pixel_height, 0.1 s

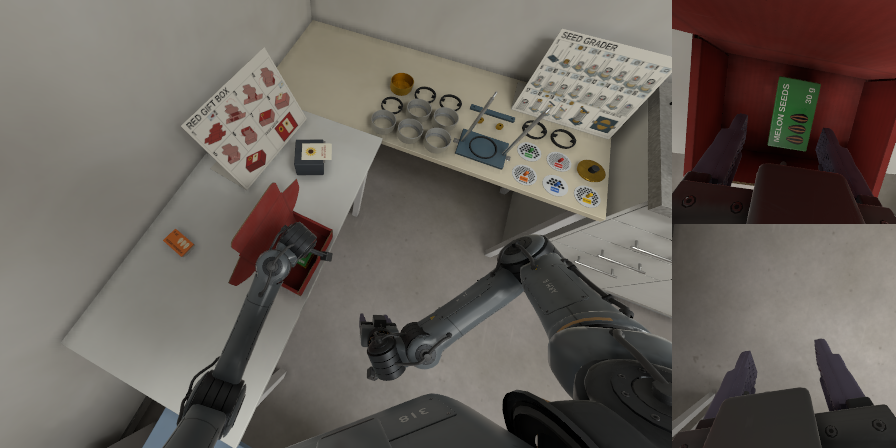R 115 815 6, 2 93 38, 100 0 -5, 61. L -135 764 203, -22 97 12, 46 -1 89, 72. Base. Camera 877, 0 93 36, 100 0 0

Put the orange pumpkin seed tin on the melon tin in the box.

R373319062 L286264124500501501506 B500500500
